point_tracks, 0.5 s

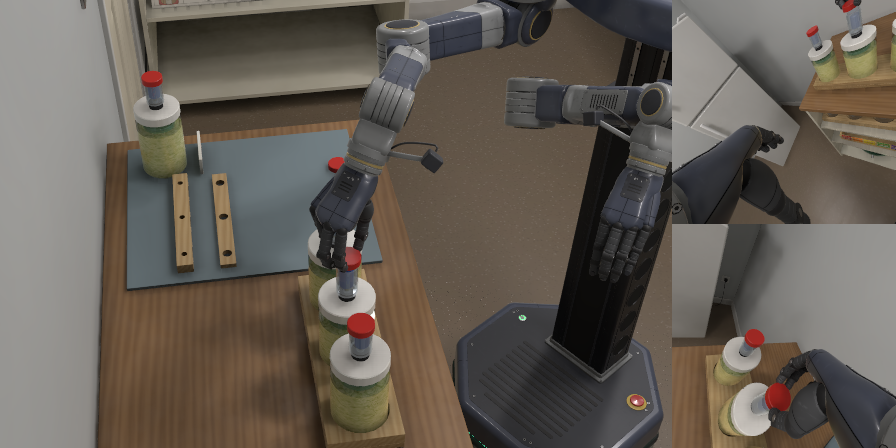R 18 46 1486, 0 74 67, -61 54 -59, 33, tips 15 21 124, 24 69 125, 6 70 125, -10 43 56, -22 42 51. L 437 37 1552, 1 74 68, 49 -59 64, 96, tips 15 12 123, 21 -106 124, 4 -106 125, -13 -107 122, -28 -104 102. Base. Camera 2158, 0 -74 -67
0: (347.2, 193.4, 1.405)
1: (356.9, 243.4, 1.501)
2: (336.1, 262.7, 1.470)
3: (0.015, 0.021, 0.124)
4: (0.024, 0.069, 0.125)
5: (0.006, 0.070, 0.125)
6: (-0.010, 0.043, 0.056)
7: (-0.022, 0.042, 0.051)
10: (623.0, 189.1, 1.471)
11: (619.4, 224.6, 1.589)
12: (596.9, 268.7, 1.515)
13: (0.015, 0.012, 0.123)
14: (0.021, -0.106, 0.124)
15: (0.004, -0.106, 0.125)
16: (-0.013, -0.107, 0.122)
17: (-0.028, -0.104, 0.102)
base: (0.000, 0.000, 0.000)

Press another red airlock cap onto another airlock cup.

0: (347.7, 196.8, 1.412)
1: (353.9, 250.0, 1.503)
2: (338.8, 263.7, 1.480)
3: (0.017, 0.042, 0.119)
4: (0.023, 0.058, 0.123)
5: (0.006, 0.060, 0.122)
7: (-0.021, 0.041, 0.052)
10: (622.9, 189.0, 1.471)
11: (619.3, 224.6, 1.589)
12: (596.9, 268.6, 1.515)
